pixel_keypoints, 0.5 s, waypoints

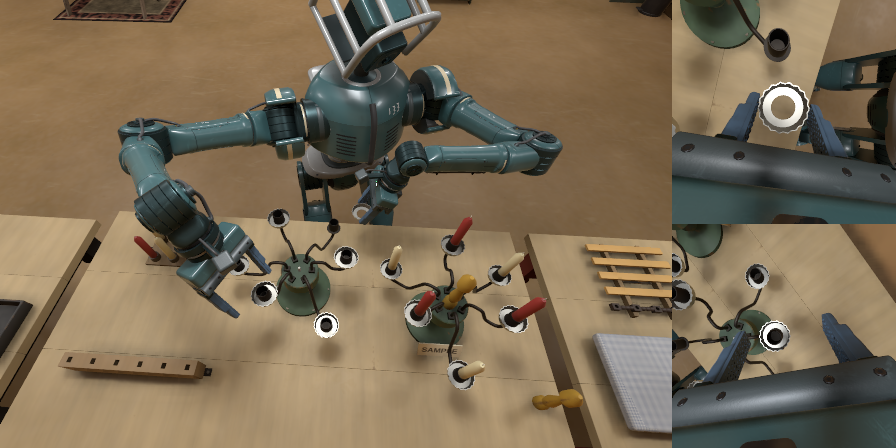R -159 118 562, 36 68 64, -48 73 -49, 85. L 74 -36 828, -43 51 75, -1 -83 56, 56. Base. Camera 846, 1 -56 -83

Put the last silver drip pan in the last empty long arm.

R371533499429561499394632499 L540452475515475477515506481 B500500500
